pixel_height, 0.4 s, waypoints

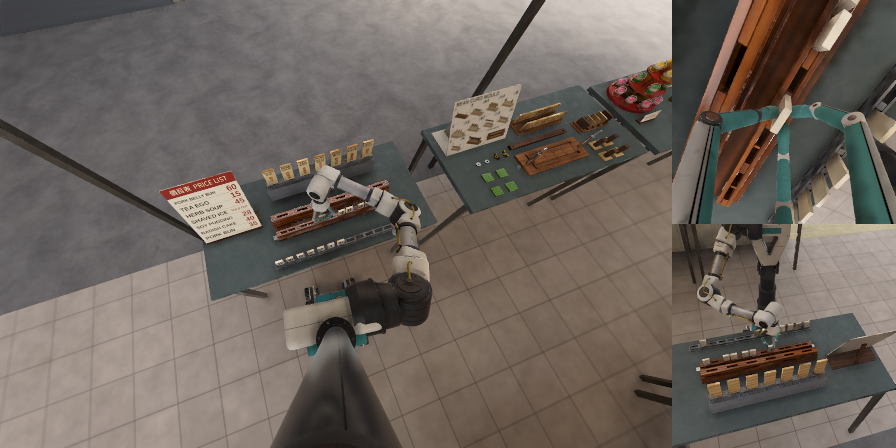R -72 1073 452, 0 100 0, 33 0 -94, 14, tips 0 -13 200, 12 6 200, -12 6 200. Base. Camera 1158, 0 93 36, 100 0 0

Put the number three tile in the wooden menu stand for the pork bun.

R322217078500500500486t500504499i498497499m502497499 B500500500
